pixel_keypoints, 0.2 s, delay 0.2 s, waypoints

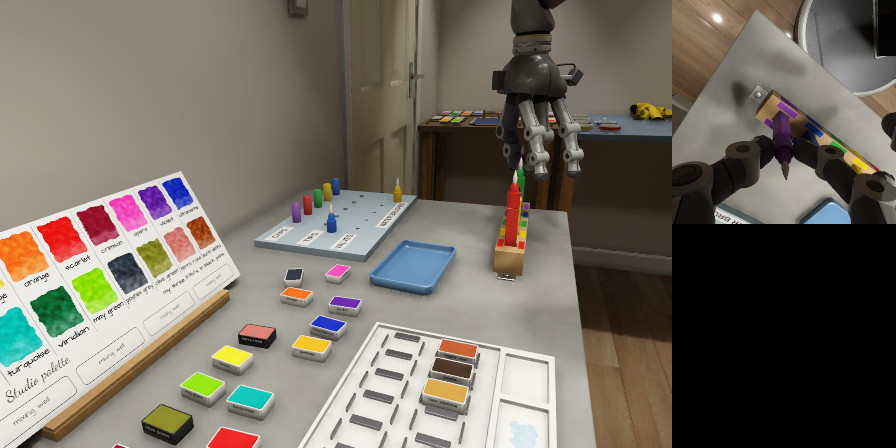R 331 -115 808, 3 96 28, 20 27 -94, 14, tips 0 -20 175, 30 94 176, 0 17 178, -30 97 176. Base. Camera 302, -4 -94 -34

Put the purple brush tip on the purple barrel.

R688298497671401493697402507t500497500i500502499m500504500r500502499 B500500499
